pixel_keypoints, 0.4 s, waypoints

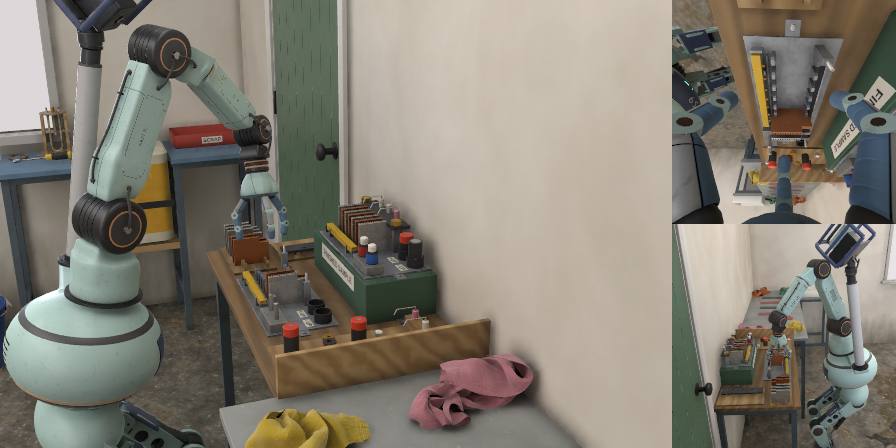R -176 21 1917, 12 99 5, 97 -10 -20, 112, tips 0 -64 147, 56 32 147, -55 32 147. Base. Camera 782, -1 -94 -33

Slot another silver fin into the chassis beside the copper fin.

R404419573384490574433483574t500499500i500501500m500500500
